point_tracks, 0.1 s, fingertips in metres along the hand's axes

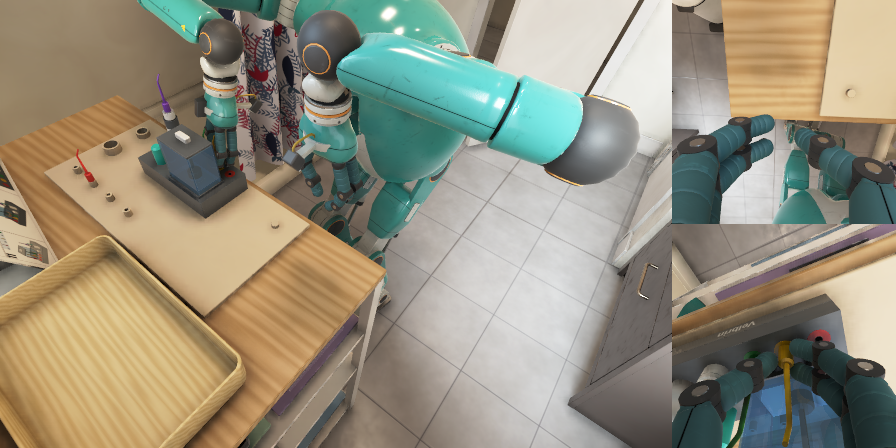R -246 -137 809, -22 73 64, 55 64 -53, 10, tips 0 -14 146, 12 13 147, -12 13 147. L -15 -48 614, -3 65 76, -78 -50 39, 17, tips 0 18 146, 12 -16 147, -12 -16 146. Base. Camera 1451, 4 -65 -76
0: (219.0, 103.7, 0.732)
1: (214.4, 153.4, 0.817)
2: (220.0, 161.2, 0.801)
3 thumb: (0.000, -0.014, 0.146)
4 index: (0.012, 0.013, 0.147)
5 middle: (-0.012, 0.013, 0.147)
10: (326.6, 129.8, 0.523)
11: (316.5, 187.2, 0.621)
12: (334.4, 198.2, 0.607)
13 thumb: (0.000, 0.018, 0.146)
14 index: (0.012, -0.016, 0.147)
15 middle: (-0.012, -0.016, 0.146)
base: (0.000, 0.000, 0.000)

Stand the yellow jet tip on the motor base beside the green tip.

0: (219.7, 101.4, 0.728)
1: (214.7, 151.0, 0.814)
2: (221.0, 159.8, 0.797)
3 thumb: (0.000, -0.016, 0.146)
4 index: (0.012, 0.015, 0.147)
5 middle: (-0.012, 0.016, 0.147)
10: (326.6, 129.7, 0.522)
11: (316.4, 187.1, 0.621)
12: (334.5, 198.1, 0.607)
15 middle: (-0.012, -0.017, 0.146)
